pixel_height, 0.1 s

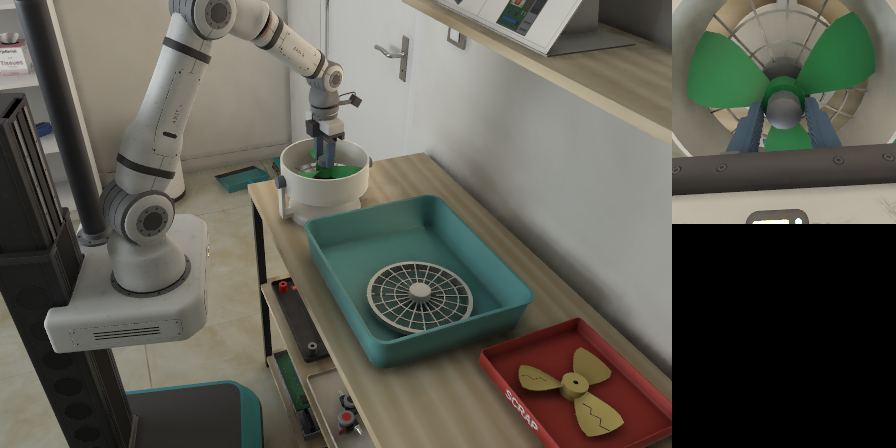R -19 705 1282, 0 100 0, 55 0 -84, 41. Base. Camera 866, 1 58 82, 100 -2 0

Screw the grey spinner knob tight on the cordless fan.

R324158161500500500460 B500500500
